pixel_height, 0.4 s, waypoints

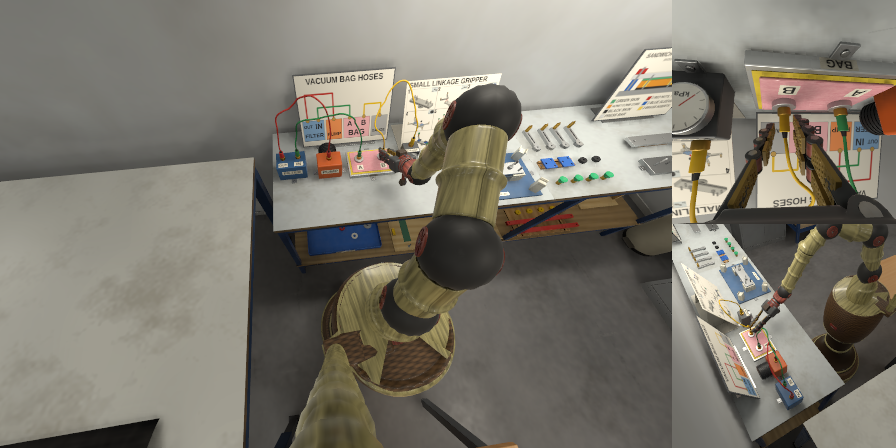R 226 786 722, -25 51 82, -96 0 -30, 29. Camera 870, 0 91 42, 100 0 0

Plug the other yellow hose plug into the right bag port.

R393154135501500500531
